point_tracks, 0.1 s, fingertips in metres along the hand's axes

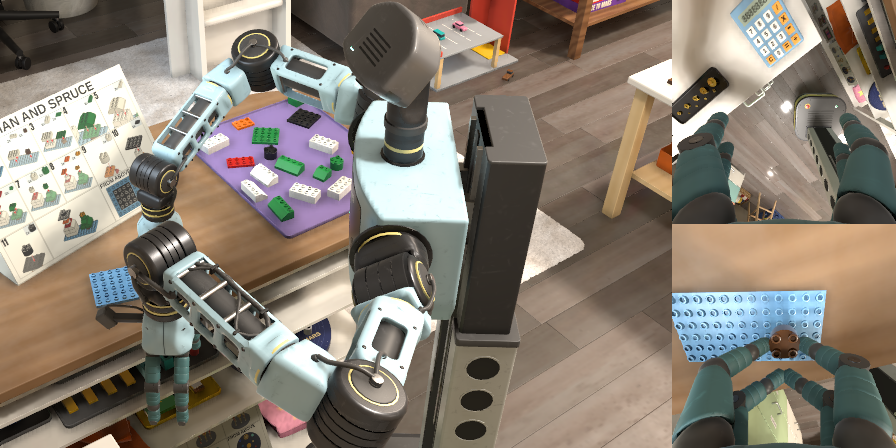R -335 84 1759, -3 78 63, 94 -19 28, 24, tips 19 -20 130, 19 21 131, -19 5 125, -19 -5 125. L -220 209 1231, -3 77 63, 0 -63 78, 112, tips 19 66 131, 19 -66 131, -19 -66 131, -19 66 131. Base. Camera 1231, 3 -78 -63
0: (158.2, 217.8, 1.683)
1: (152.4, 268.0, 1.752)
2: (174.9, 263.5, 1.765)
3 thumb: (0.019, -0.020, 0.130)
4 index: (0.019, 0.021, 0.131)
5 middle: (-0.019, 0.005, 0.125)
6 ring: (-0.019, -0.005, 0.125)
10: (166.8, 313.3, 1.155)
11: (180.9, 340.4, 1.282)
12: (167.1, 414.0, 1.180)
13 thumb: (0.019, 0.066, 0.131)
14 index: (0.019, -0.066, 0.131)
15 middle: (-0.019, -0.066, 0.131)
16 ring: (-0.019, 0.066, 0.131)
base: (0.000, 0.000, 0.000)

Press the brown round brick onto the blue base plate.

0: (158.5, 217.7, 1.684)
1: (156.5, 267.1, 1.755)
2: (171.5, 264.1, 1.764)
3 thumb: (0.019, 0.009, 0.116)
4 index: (0.019, -0.022, 0.102)
5 middle: (-0.019, -0.020, 0.108)
6 ring: (-0.019, 0.020, 0.108)
10: (166.8, 313.3, 1.155)
11: (180.8, 340.5, 1.282)
12: (166.9, 414.0, 1.180)
